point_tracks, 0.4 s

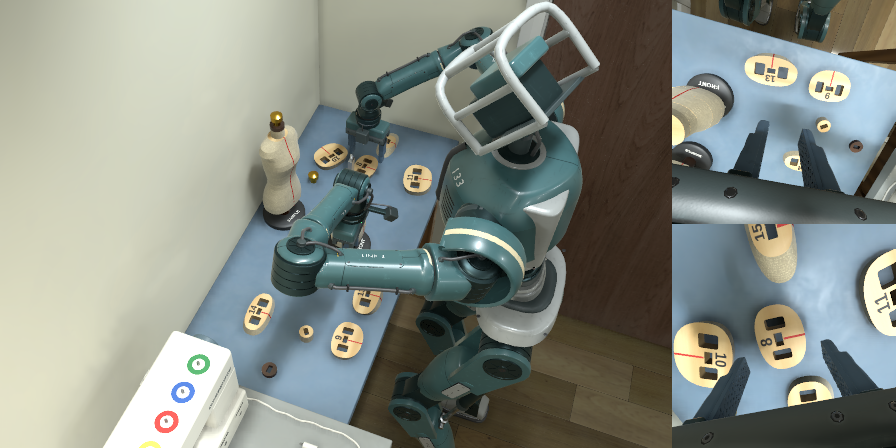R 86 -198 2080, 0 63 77, 90 34 -28, 77. L 33 54 1668, 0 63 78, -34 73 -59, 33. Base. Camera 1567, 0 -63 -78
0: (367.0, 120.3, 1.987)
1: (350.0, 146.8, 2.094)
2: (381.6, 157.5, 2.066)
10: (350.4, 212.8, 1.574)
11: (345.6, 255.9, 1.652)
12: (353.4, 238.3, 1.683)
base: (0.000, 0.000, 0.000)

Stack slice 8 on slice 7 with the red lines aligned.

0: (366.4, 122.0, 1.995)
1: (349.6, 148.2, 2.101)
2: (381.1, 159.0, 2.074)
10: (350.4, 212.9, 1.574)
11: (345.6, 255.9, 1.652)
12: (353.4, 238.3, 1.683)
